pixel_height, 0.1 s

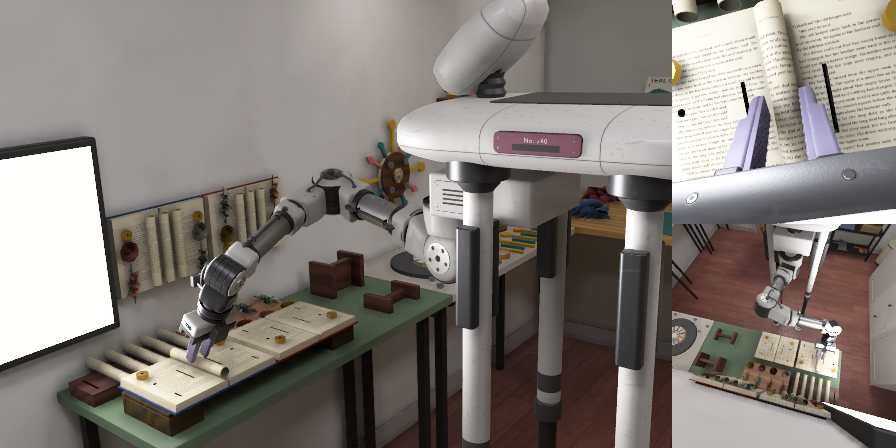R -321 620 1384, -39 86 33, 65 0 76, 25. Base. Camera 723, -1 25 97, 100 5 0

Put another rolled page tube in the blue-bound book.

R186337131 B500500500
